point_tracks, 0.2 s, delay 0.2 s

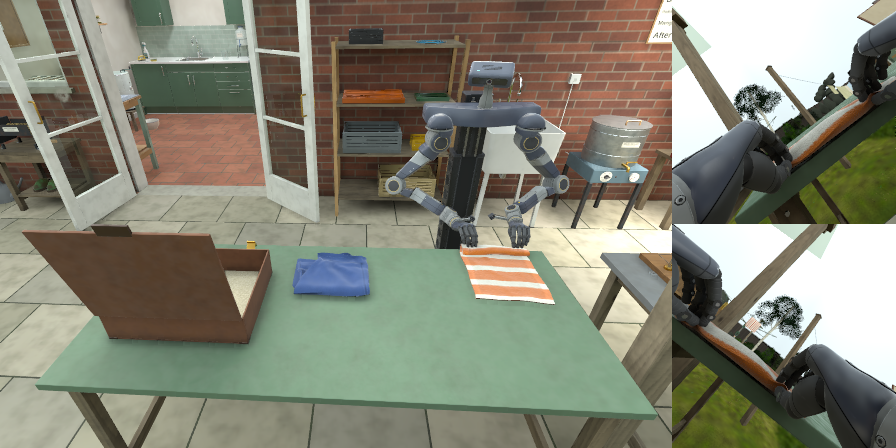R 601 94 1608, 11 90 -41, 11 -42 -90, 2, tips 16 42 121, 21 59 125, 4 60 124, -13 57 122, -27 58 110. L 780 96 1597, -19 92 -33, 20 37 91, 0, tips 16 -46 120, 21 -56 124, 4 -56 123, -12 -56 122, -27 -58 109. Base. Camera 1744, -2 -85 -52
0: (464.6, 219.9, 1.658)
1: (470.6, 245.3, 1.618)
2: (472.8, 243.5, 1.598)
3: (0.016, 0.042, 0.121)
4: (0.021, 0.059, 0.125)
5: (0.004, 0.060, 0.124)
6: (-0.013, 0.057, 0.122)
7: (-0.027, 0.058, 0.110)
10: (514.1, 219.7, 1.637)
11: (512.9, 245.7, 1.606)
12: (514.0, 244.3, 1.588)
13: (0.016, -0.046, 0.120)
14: (0.021, -0.056, 0.124)
15: (0.004, -0.056, 0.123)
16: (-0.012, -0.056, 0.122)
17: (-0.027, -0.058, 0.109)
base: (0.000, 0.000, 0.000)

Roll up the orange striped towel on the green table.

0: (464.5, 219.9, 1.658)
1: (470.6, 245.3, 1.617)
2: (472.6, 243.6, 1.599)
3: (0.016, 0.041, 0.123)
4: (0.021, 0.056, 0.124)
5: (0.004, 0.059, 0.124)
6: (-0.013, 0.055, 0.122)
7: (-0.028, 0.057, 0.110)
10: (516.1, 217.2, 1.618)
11: (512.5, 244.5, 1.616)
12: (515.0, 242.9, 1.576)
13: (0.015, -0.027, 0.125)
14: (0.021, -0.066, 0.126)
15: (0.004, -0.066, 0.126)
16: (-0.012, -0.067, 0.122)
17: (-0.028, -0.069, 0.109)
